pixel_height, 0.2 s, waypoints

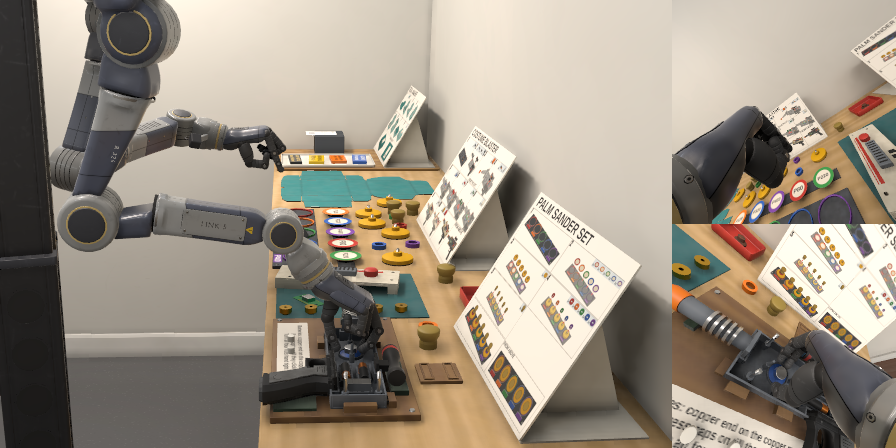R 31 591 1343, 0 100 0, 100 0 5, 30, tips 15 23 124, 24 69 125, 6 67 125, -10 41 61, -22 40 54. L -121 394 1859, 64 77 2, -77 64 -2, 0, tips 21 -44 80, 17 -47 124, 6 -44 74, -10 -40 66, -22 -39 59. Base. Camera 614, 0 27 96, 100 -1 0

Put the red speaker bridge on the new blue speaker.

R350343023500500500503t500499500i500500500m500504501r500498503l500500503 L279166220t500500501i499499501m500500500r500500500l500500500 B500500500
